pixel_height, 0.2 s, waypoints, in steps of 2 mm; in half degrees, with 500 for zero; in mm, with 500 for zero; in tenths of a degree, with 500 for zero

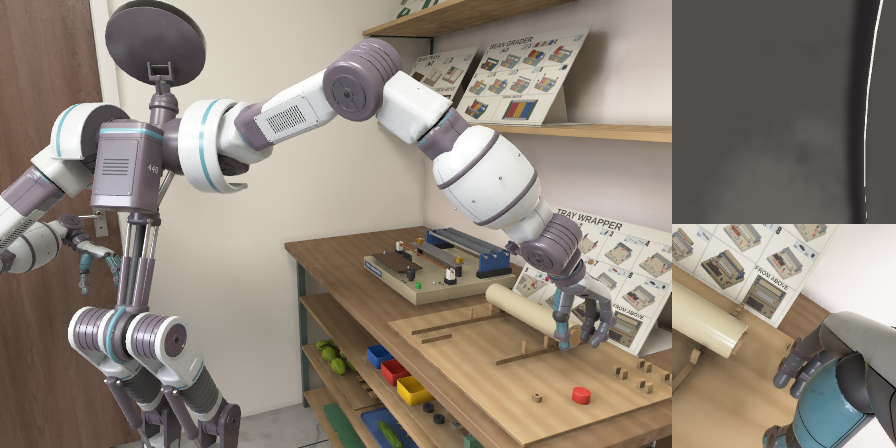R 479 468 888, -1 100 1, 94 0 34, 43, tips 21 26 154, 34 90 155, 9 90 154. L -773 553 1471, 17 89 -43, -98 20 2, 93, tips 21 -1 153, 30 -115 154, 6 -115 154. Base. Camera 1397, -1 24 97, 100 2 0

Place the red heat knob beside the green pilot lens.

R582372443499506499499t500500500i500500500m500500500 L101285422500500500499t500500500i500500500m500500500 B500500499
